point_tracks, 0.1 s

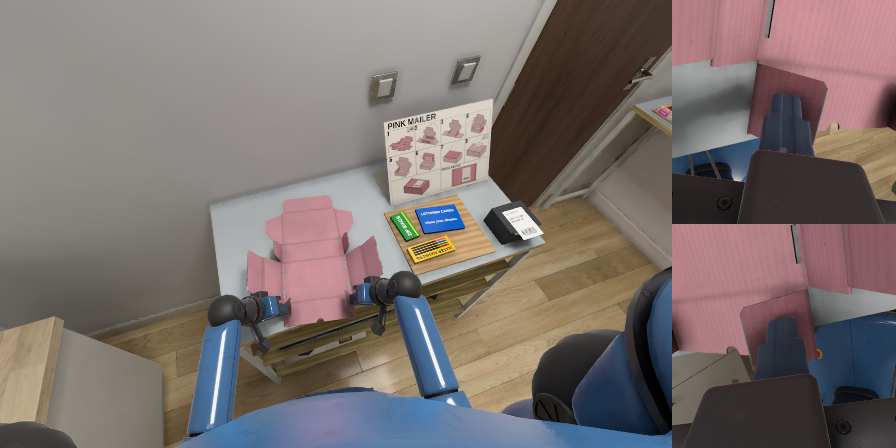R 53 217 865, -46 33 82, 89 15 44, 0. L -151 241 848, 39 22 89, 89 -36 -29, 0. Base. Head -8 56. Camera 887, 0 -57 -82
0: (377.5, 292.5, 0.766)
1: (350.4, 298.1, 0.860)
2: (356.3, 298.3, 0.869)
10: (255.1, 309.8, 0.741)
11: (284.7, 307.4, 0.845)
12: (278.8, 309.4, 0.851)
base: (0.000, 0.000, 0.000)
head: (-0.141, 0.970)

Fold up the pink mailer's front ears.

0: (367.4, 294.5, 0.769)
1: (344.9, 300.2, 0.869)
2: (351.1, 300.2, 0.876)
10: (266.4, 309.0, 0.748)
11: (291.1, 307.9, 0.856)
12: (284.8, 309.7, 0.860)
